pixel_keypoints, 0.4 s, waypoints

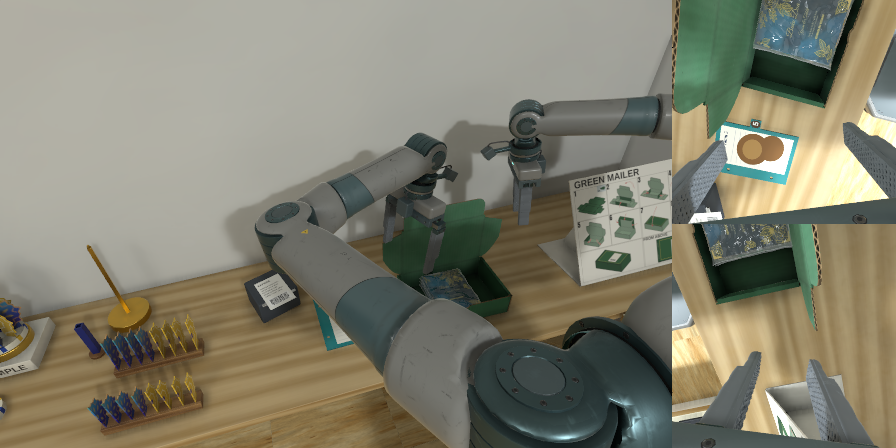R 481 -28 1017, 22 80 57, 15 -60 79, 50. L 173 68 948, -4 82 57, 58 48 -65, 128. Base. Camera 1645, -8 -79 -60

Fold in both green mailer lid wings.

R664416520669485522656463522 L562449554568536542545487556 B500500500
